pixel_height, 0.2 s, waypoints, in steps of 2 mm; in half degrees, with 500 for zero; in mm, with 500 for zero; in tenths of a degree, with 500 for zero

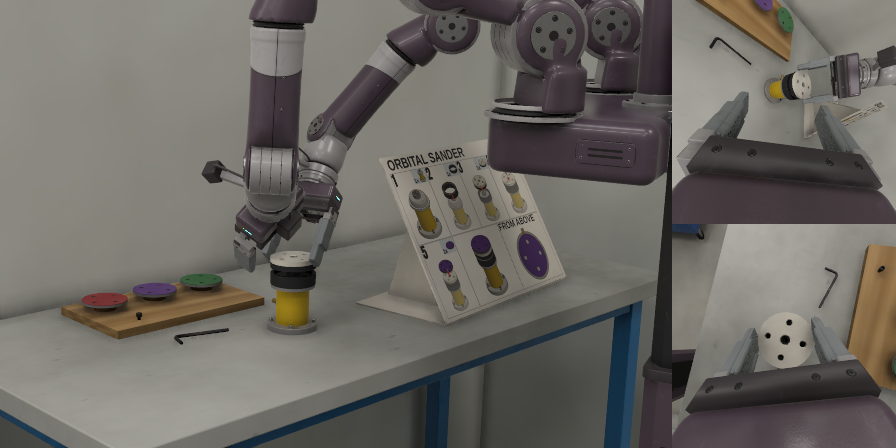R -59 438 1755, -25 79 -55, -91 0 41, 73. L -89 375 1601, -5 59 81, 59 -63 50, 94. Base. Camera 1423, 1 22 98, 100 -3 0

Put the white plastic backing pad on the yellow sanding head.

R292256490500500500490 L268236524 B500500500
